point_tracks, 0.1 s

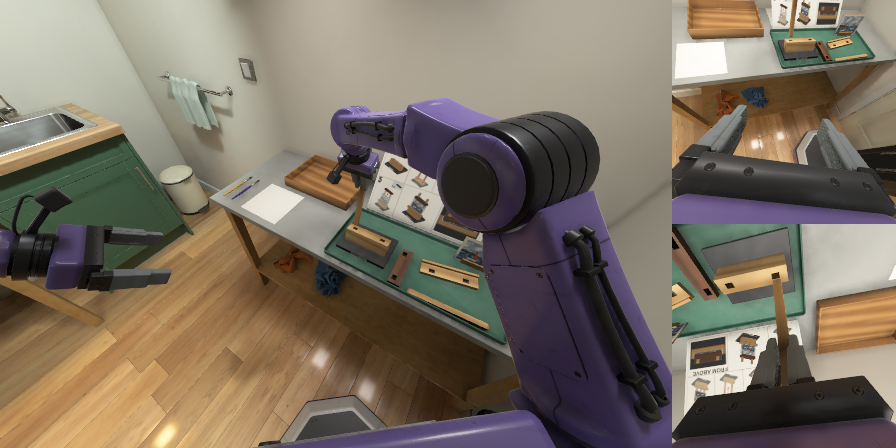R 77 -118 659, 20 41 89, -85 -38 37, 15. L -333 60 417, 63 13 77, 58 58 -57, 94. Camera 632, 0 -69 -73
0: (356.5, 154.8, 0.552)
1: (366.6, 184.6, 0.652)
2: (356.1, 180.9, 0.665)
10: (53.6, 254.0, 0.325)
11: (160.3, 277.6, 0.385)
12: (152.7, 236.5, 0.449)

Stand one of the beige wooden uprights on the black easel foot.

0: (356.5, 157.0, 0.552)
1: (364.3, 185.6, 0.655)
2: (358.2, 183.5, 0.662)
10: (53.6, 254.0, 0.325)
11: (160.3, 277.7, 0.384)
12: (152.7, 236.6, 0.449)
